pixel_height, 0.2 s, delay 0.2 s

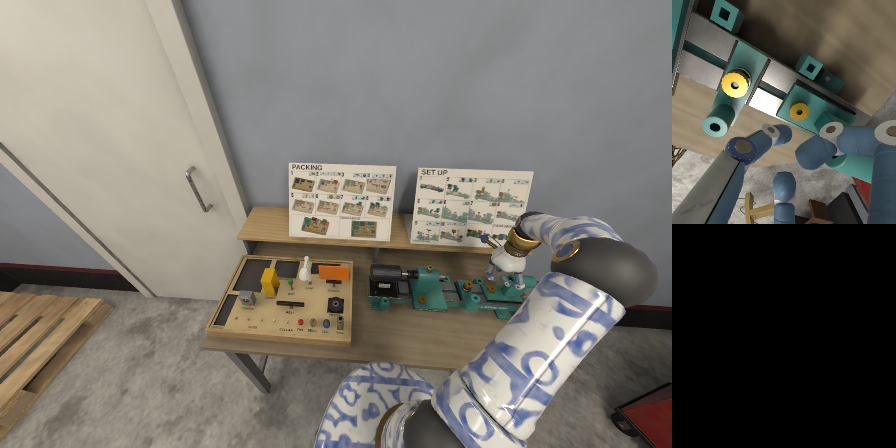R 539 649 444, 7 100 2, 99 -7 -8, 9, tips 0 0 147, 16 10 109, -16 10 109. Base. Head 4 42. Camera 812, 0 67 74, 100 0 0

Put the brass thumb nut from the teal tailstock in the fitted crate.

R493277164500500500562t500447507i529516537m471517537 B500500500
